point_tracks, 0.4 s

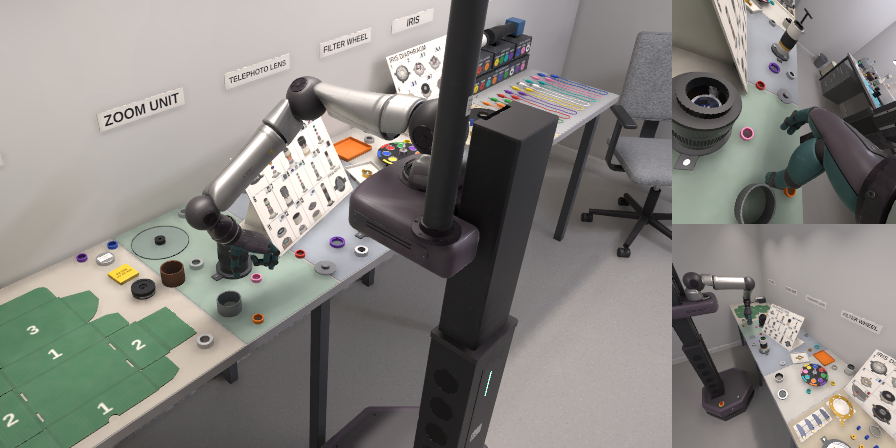R -203 108 1533, -2 82 57, 87 -26 41, 72, tips 15 3 124, 24 90 126, 7 90 126, -10 40 66, -22 39 60. Base. Camera 1056, 3 -82 -57
0: (249.6, 227.1, 1.464)
1: (234.9, 272.5, 1.514)
2: (269.6, 261.6, 1.552)
3: (0.015, 0.003, 0.124)
4: (0.024, 0.090, 0.126)
5: (0.007, 0.090, 0.126)
6: (-0.010, 0.040, 0.066)
7: (-0.022, 0.039, 0.060)
base: (0.000, 0.000, 0.000)

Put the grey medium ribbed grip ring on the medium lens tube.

0: (223.7, 248.8, 1.432)
1: (210.1, 295.7, 1.478)
2: (244.0, 281.6, 1.524)
4: (0.024, 0.091, 0.126)
5: (0.007, 0.091, 0.126)
7: (-0.021, 0.039, 0.060)
